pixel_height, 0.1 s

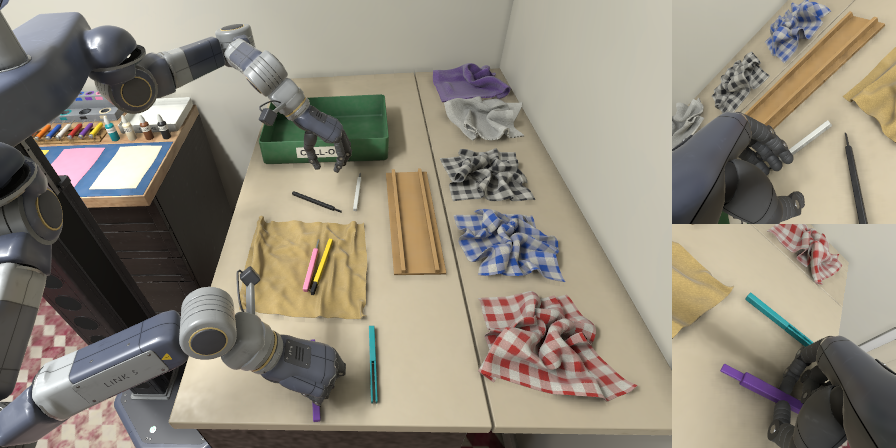R -76 643 299, 0 100 0, 100 0 -1, 1, tips 18 35 106, 20 56 108, 6 45 62, -10 43 56, -22 42 51. L -59 564 776, -1 100 0, -98 -1 18, 31, tips 15 -24 125, 21 -69 125, 4 -70 125, -12 -70 121, -28 -72 109. Base. Camera 641, -5 70 72, 100 7 0

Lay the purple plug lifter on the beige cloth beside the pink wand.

R315380006500500500499t501510495i501491495m500500500r500500500l500500500 L326164077500500500501t500500500i500499500m500500500r500500500l500500500 B500500500
